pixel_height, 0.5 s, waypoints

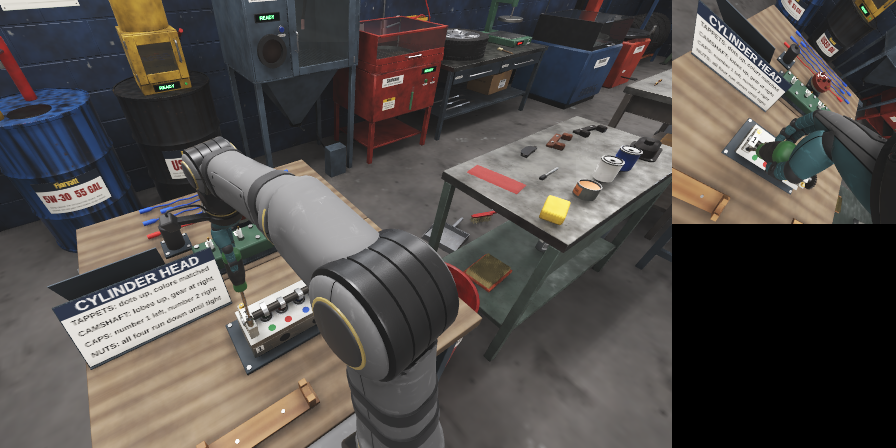R -189 443 405, 16 92 -35, -39 38 84, 27, tips 12 20 104, 20 59 105, 6 61 105. Base. Camera 753, 0 65 76, 100 0 0

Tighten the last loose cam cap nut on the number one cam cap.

R232262311501649500485t502513496i499493499m500492498 B500500500
